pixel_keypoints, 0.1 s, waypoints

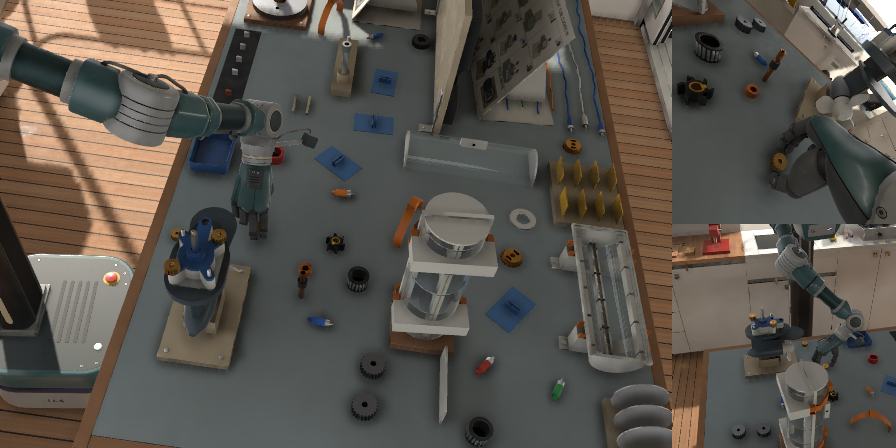R -156 -1 1449, -8 63 77, -7 77 -64, 34, tips 15 22 125, 24 71 126, 7 71 126, -10 40 66, -21 39 59. Camera 1163, 9 -62 -78

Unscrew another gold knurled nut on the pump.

R424422478426466481423500477t500500500i500499500m500500500r500500500l500500500
